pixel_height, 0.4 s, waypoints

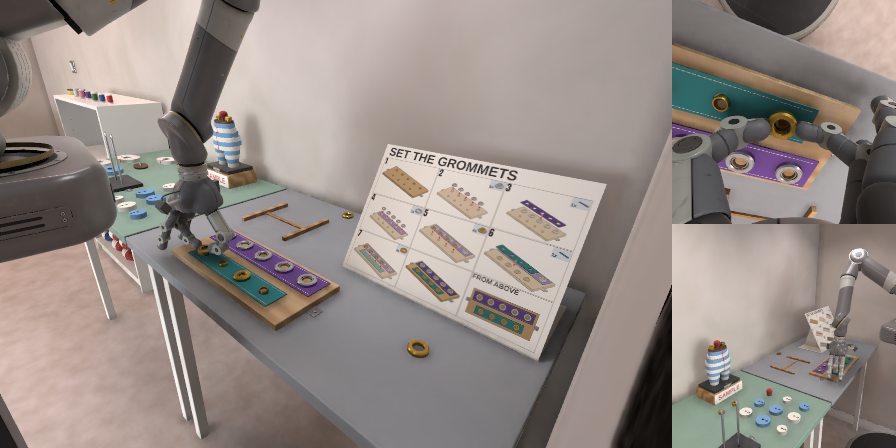R -300 402 736, 0 100 0, -90 0 44, 27, tips 0 -27 158, 30 106 171, 0 23 159, -30 106 171. Camera 435, 1 41 91, 100 -1 0

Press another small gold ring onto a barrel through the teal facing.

R205253020500498500485t500517492i500495503m500476488r500495503
